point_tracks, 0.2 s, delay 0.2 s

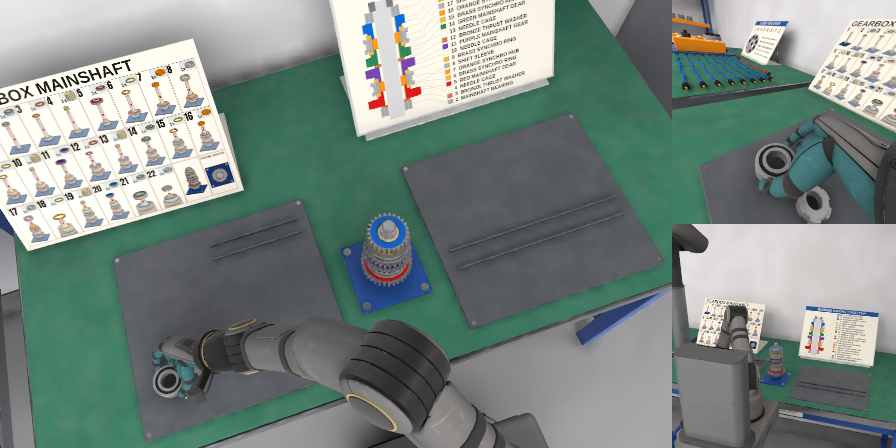R -274 254 952, -35 74 58, -75 -59 31, 32, tips 13 8 104, 12 67 105, 5 38 53. Base. Camera 983, -5 -42 -91
0: (182.9, 331.2, 0.883)
1: (179.0, 388.1, 0.944)
2: (158.4, 367.0, 0.960)
3: (0.013, 0.008, 0.104)
4: (0.012, 0.067, 0.105)
5: (0.005, 0.038, 0.053)
base: (0.000, 0.000, 0.000)

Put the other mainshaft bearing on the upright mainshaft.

0: (213.5, 301.6, 0.842)
1: (202.9, 358.9, 0.907)
2: (188.0, 343.3, 0.918)
3: (0.013, 0.026, 0.102)
4: (0.014, 0.051, 0.103)
5: (0.005, 0.038, 0.052)
